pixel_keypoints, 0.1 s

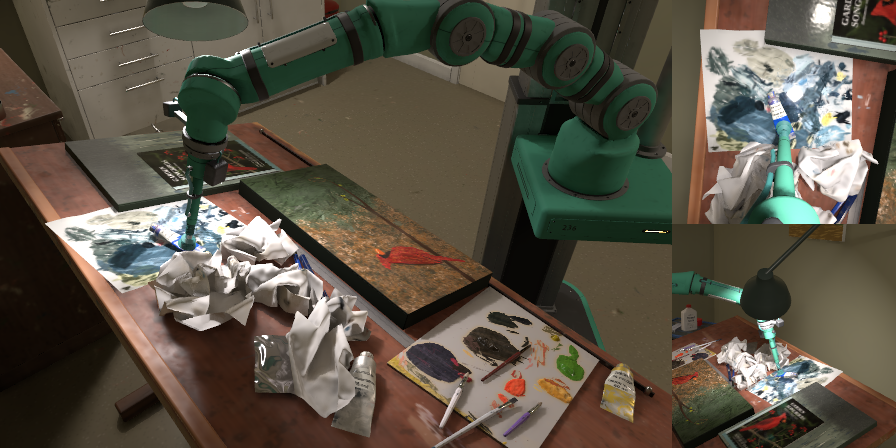R -269 38 966, -28 76 58, 52 -38 76, 0. Camera 1533, -1 -77 -64

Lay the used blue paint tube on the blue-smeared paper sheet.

R360452502340541486364520517
